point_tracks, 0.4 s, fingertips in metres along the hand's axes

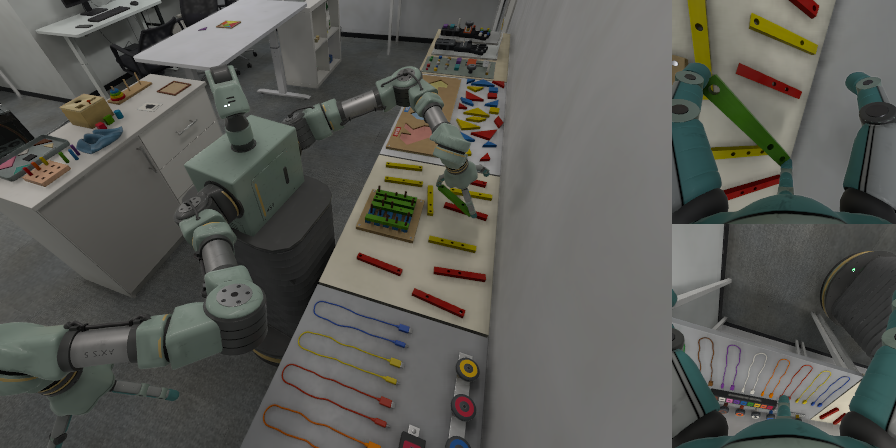R -410 330 593, 5 65 75, 49 -67 55, 142, tips 0 -108 127, 96 55 129, -96 55 129. L 416 -107 1001, 49 38 79, 74 -66 -14, 142, tips 0 80 146, 80 -41 142, -81 -41 141. Base. Camera 838, -5 -66 -75
0: (75.4, 379.8, 0.502)
1: (78.0, 442.6, 0.548)
2: (153.2, 358.3, 0.637)
3 thumb: (0.000, -0.108, 0.127)
4 index: (0.096, 0.055, 0.129)
5 middle: (-0.096, 0.055, 0.129)
10: (458.3, 170.5, 0.907)
11: (485.3, 172.3, 0.990)
12: (444.9, 206.5, 1.013)
13 thumb: (0.000, 0.080, 0.146)
14 index: (0.080, -0.041, 0.142)
15 middle: (-0.081, -0.041, 0.141)
base: (0.000, 0.000, 0.000)

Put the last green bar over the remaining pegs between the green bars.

0: (75.6, 379.8, 0.502)
1: (78.0, 442.7, 0.548)
2: (153.3, 358.4, 0.637)
3 thumb: (0.000, -0.109, 0.127)
4 index: (0.096, 0.055, 0.128)
5 middle: (-0.096, 0.055, 0.128)
10: (447.7, 169.0, 0.914)
11: (483.6, 179.7, 0.970)
12: (434.7, 204.3, 1.022)
14 index: (0.065, -0.038, 0.148)
15 middle: (-0.067, -0.039, 0.146)
